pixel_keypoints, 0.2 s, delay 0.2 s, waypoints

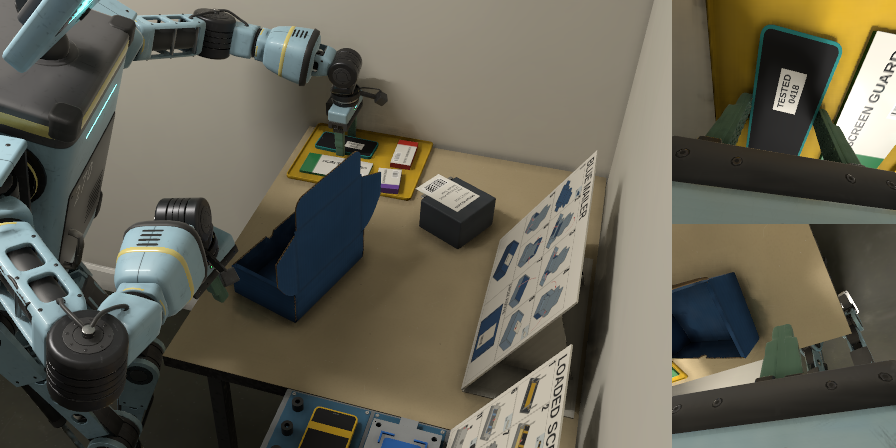R -201 121 1413, 16 61 78, -55 71 -44, 0. L 25 -201 1993, 2 73 68, -36 64 -68, 70. Base. Camera 1131, 0 -77 -64

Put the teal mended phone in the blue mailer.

R364542500387596500380608500 L509315500504390502514362498 B500500500
